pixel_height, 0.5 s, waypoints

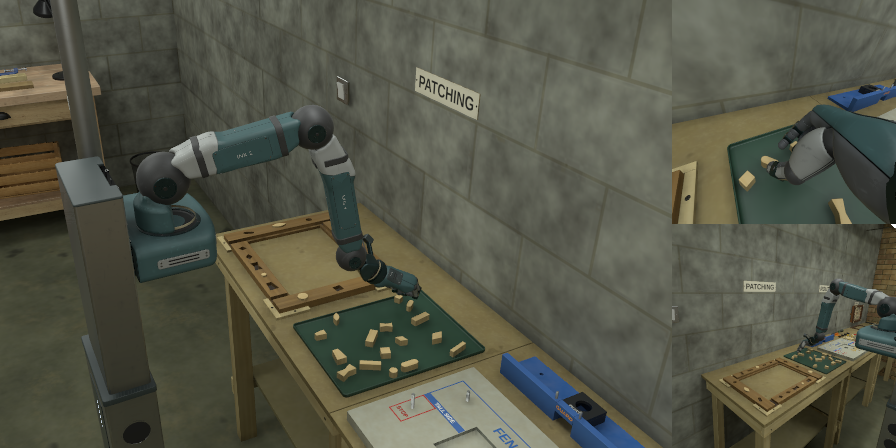R 193 1008 1561, 21 82 53, 93 0 -36, 13, tips 15 27 124, 16 67 125, 6 44 74. Base. Camera 1073, 0 46 89, 100 0 0

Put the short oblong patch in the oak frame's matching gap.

R407295064503505498500t500500500i500500500m500500500 B500500500
